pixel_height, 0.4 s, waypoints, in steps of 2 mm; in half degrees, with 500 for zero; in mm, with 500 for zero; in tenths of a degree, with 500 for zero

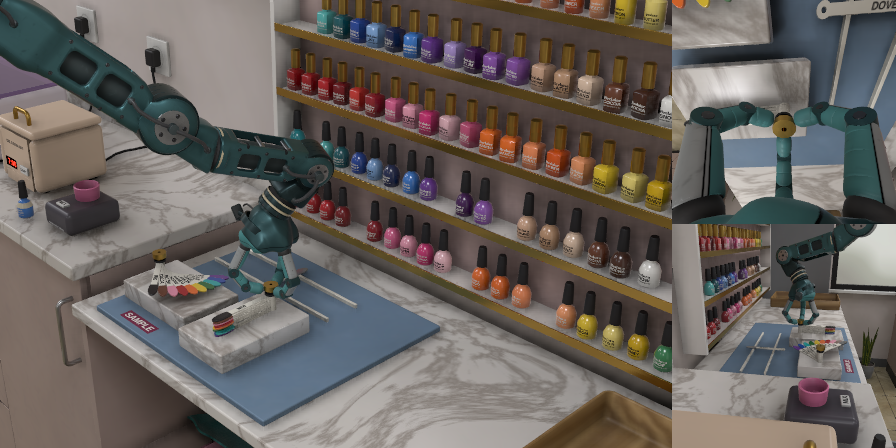R -116 827 1487, 0 100 0, 99 0 17, 26, tips 0 -21 136, 18 11 137, -18 11 137. Base. Camera 1709, 0 43 91, 100 1 0

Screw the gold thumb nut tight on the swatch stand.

R270291441500546500481t500504497i494496496m506496496 B500500500
